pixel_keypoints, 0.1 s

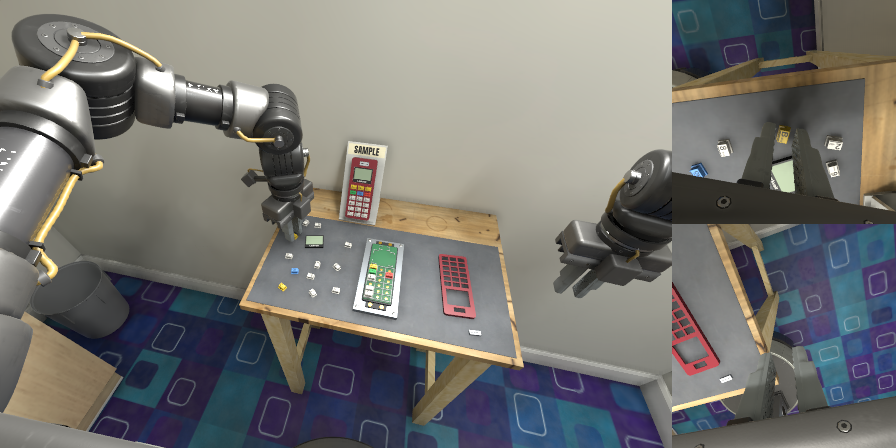R 379 101 492, 0 68 73, 96 22 -20, 18. L -97 18 696, 0 68 73, 55 -61 57, 18. Base. Camera 541, 0 -68 -73

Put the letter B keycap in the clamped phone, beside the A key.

R783521500 L451451500461505496453516503 B500500500
